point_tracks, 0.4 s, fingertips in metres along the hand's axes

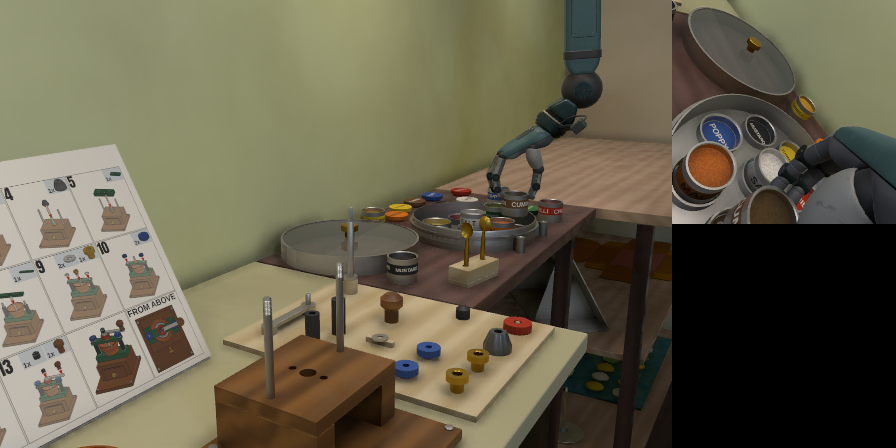R 366 -64 1384, 1 97 26, -97 -5 23, 44, tips 15 17 124, 24 76 125, 6 76 125. Base. Camera 1250, -1 -97 -26
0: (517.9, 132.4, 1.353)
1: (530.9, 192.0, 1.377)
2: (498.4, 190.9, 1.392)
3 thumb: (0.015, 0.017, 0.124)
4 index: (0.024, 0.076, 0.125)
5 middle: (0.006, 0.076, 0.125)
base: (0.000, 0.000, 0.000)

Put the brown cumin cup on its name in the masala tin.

0: (517.4, 136.7, 1.355)
1: (526.5, 196.0, 1.381)
2: (501.6, 195.0, 1.392)
3 thumb: (0.017, 0.040, 0.120)
4 index: (0.023, 0.064, 0.123)
5 middle: (0.006, 0.064, 0.122)
